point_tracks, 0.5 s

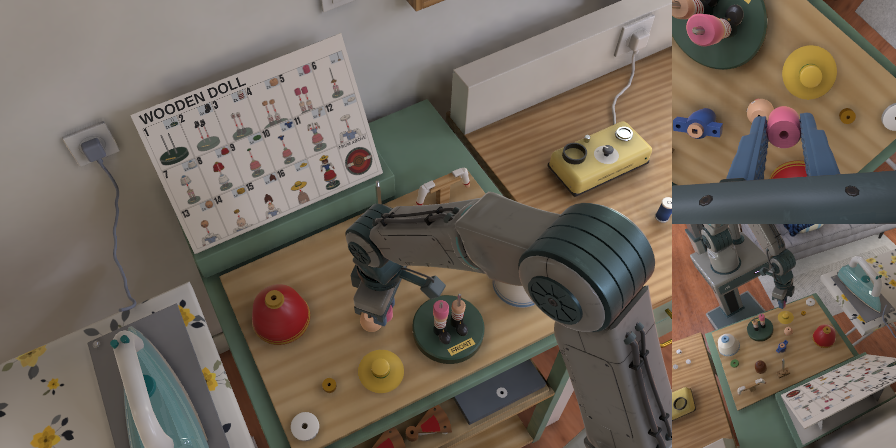R 79 142 1131, 10 56 82, -40 78 -48, 26. Camera 1201, -10 -56 -82
0: (379.8, 272.3, 1.033)
1: (388.1, 297.4, 1.142)
2: (378.0, 320.6, 1.120)

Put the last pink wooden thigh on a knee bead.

0: (450.6, 244.4, 1.043)
1: (448.3, 272.8, 1.152)
2: (447.6, 294.2, 1.129)
